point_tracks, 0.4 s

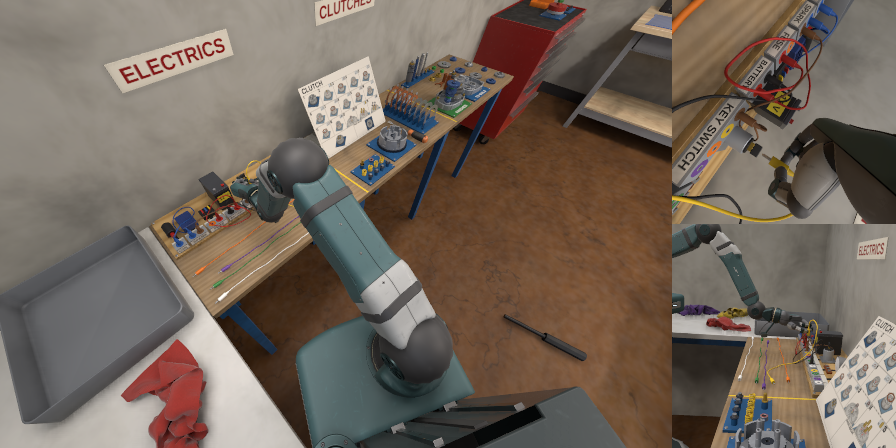R -308 -161 921, -3 -64 76, -100 1 -3, 0, tips 19 36 106, 19 55 108, 7 45 62. Base. Camera 1629, 0 -59 -81
0: (239.2, 196.5, 0.829)
1: (250.5, 177.3, 0.921)
2: (244.8, 177.3, 0.921)
3: (0.019, 0.036, 0.106)
4: (0.019, 0.055, 0.108)
5: (0.007, 0.045, 0.062)
base: (0.000, 0.000, 0.000)

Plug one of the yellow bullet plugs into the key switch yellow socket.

0: (238.7, 195.0, 0.835)
1: (250.1, 176.1, 0.927)
2: (244.4, 176.1, 0.927)
3: (0.019, 0.047, 0.100)
4: (0.021, 0.044, 0.101)
5: (0.007, 0.045, 0.061)
